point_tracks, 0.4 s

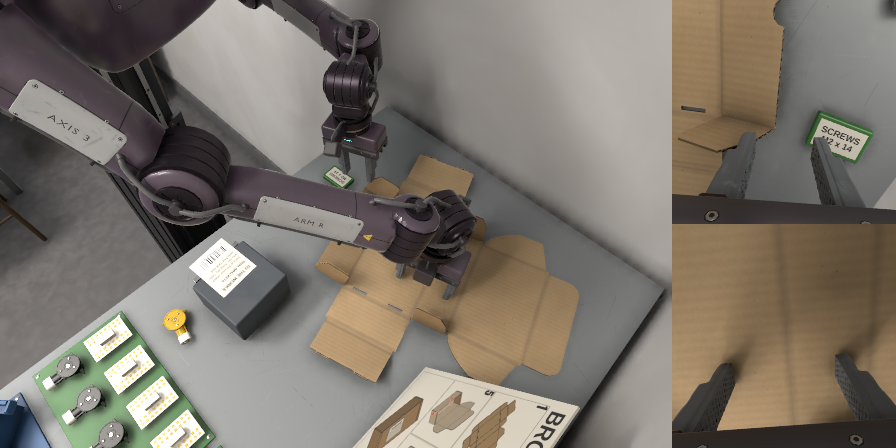R 161 105 802, 2 54 84, 88 39 -27, 80. L 45 -106 876, 12 58 81, -88 -32 36, 44. Base. Camera 749, -2 -54 -84
0: (434.2, 248.4, 0.701)
1: (397.7, 269.3, 0.815)
2: (449.1, 292.5, 0.788)
10: (352.2, 124.5, 0.779)
11: (343.2, 165.6, 0.887)
12: (371.9, 174.6, 0.864)
base: (0.000, 0.000, 0.000)

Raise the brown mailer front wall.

0: (430.2, 250.5, 0.710)
1: (394.4, 270.9, 0.825)
2: (445.7, 294.2, 0.797)
10: (342.7, 154.4, 0.765)
11: (336.6, 193.6, 0.872)
12: (365.6, 202.7, 0.848)
